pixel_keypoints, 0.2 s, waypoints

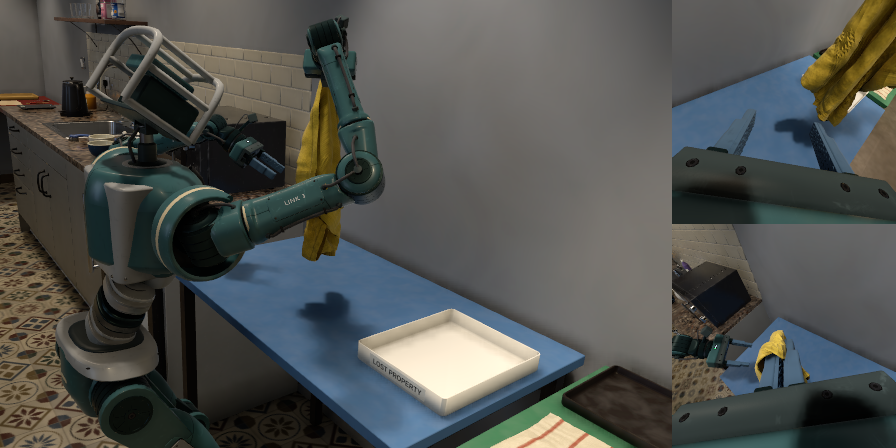R -4 -325 1372, 9 21 97, 99 8 -10, 3. L -167 -146 1624, 82 58 0, -21 29 -93, 70. Base. Camera 1507, 5 -95 -31

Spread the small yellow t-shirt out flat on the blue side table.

R492254500492290500504291500 L403382500434425500444415500 B500500500
